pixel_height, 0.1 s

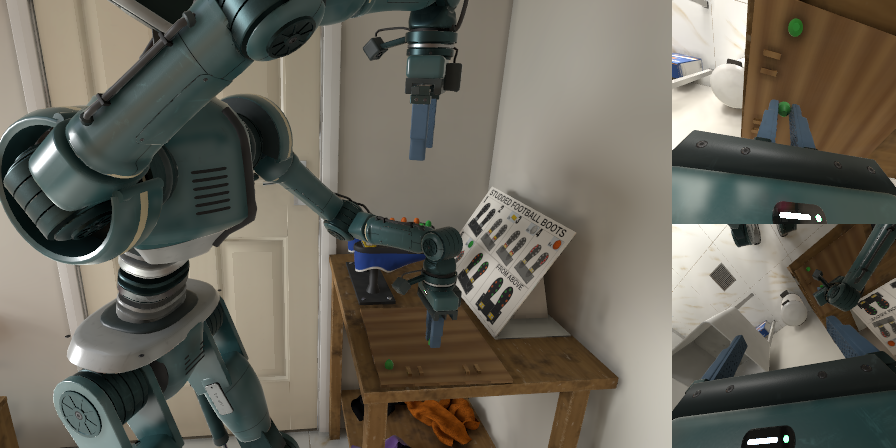R 128 96 655, 0 100 0, 28 0 96, 110. L 212 515 802, 1 100 -1, -11 1 99, 17. Base. Camera 583, 1 32 95, 100 -2 0

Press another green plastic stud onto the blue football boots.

R421144487 L430313098500500500483 B500500500
